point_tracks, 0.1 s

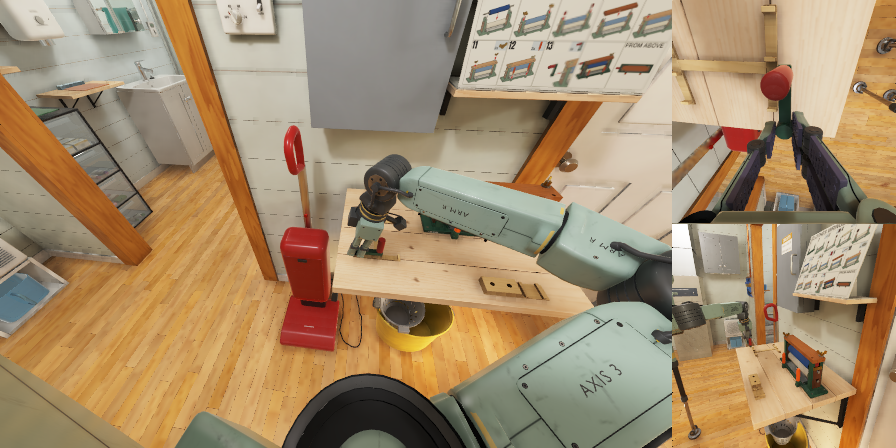R 57 62 612, -16 60 78, -11 78 -62, 20. Base. Head 21 43. Camera 539, 0 -73 -69
0: (368.3, 218.3, 0.518)
1: (356.3, 239.6, 0.624)
2: (355.6, 252.0, 0.599)
base: (0.000, 0.000, 0.000)
head: (0.369, 0.758)

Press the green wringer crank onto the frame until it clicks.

0: (368.2, 218.2, 0.518)
1: (356.2, 241.2, 0.621)
2: (355.7, 250.2, 0.602)
head: (0.367, 0.756)
